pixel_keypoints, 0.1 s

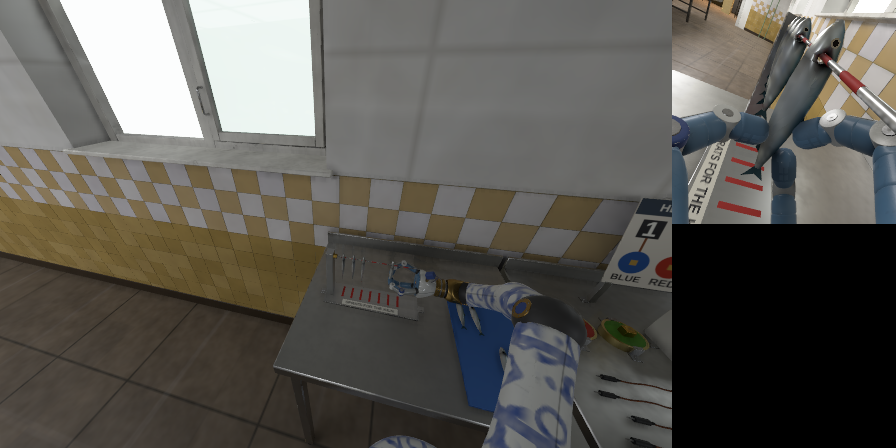R 180 181 767, -96 -17 21, 27 -46 85, 17, tips 0 -20 132, 12 8 132, -13 7 131. Base. Camera 1578, 0 -84 -54

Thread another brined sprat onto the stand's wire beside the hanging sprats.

R573585512538577520538571504t500506497i500494498m501496498
